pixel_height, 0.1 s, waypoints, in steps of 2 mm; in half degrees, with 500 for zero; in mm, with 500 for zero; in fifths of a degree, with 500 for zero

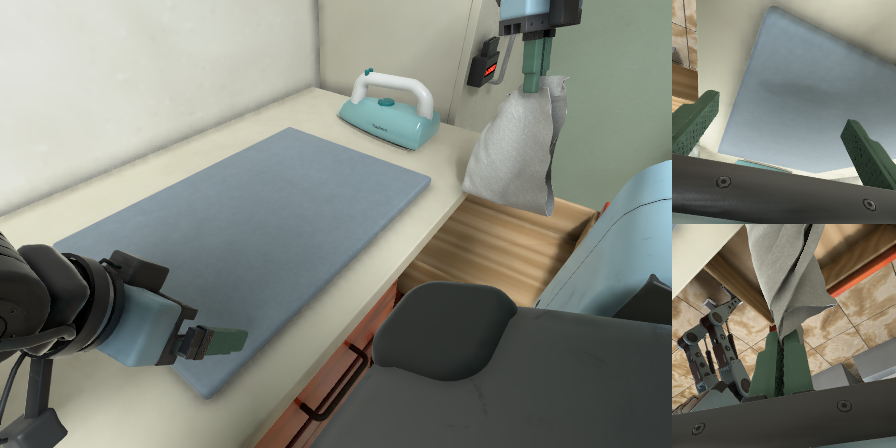R 304 186 560, 13 96 -25, 89 -1 45, 3. L -155 318 228, 24 83 51, -90 -1 43, 110. Head -52 40. Camera 1300, 0 64 77, 100 0 0

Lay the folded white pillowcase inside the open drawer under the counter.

R539087553501489498497 L189318490500499500501
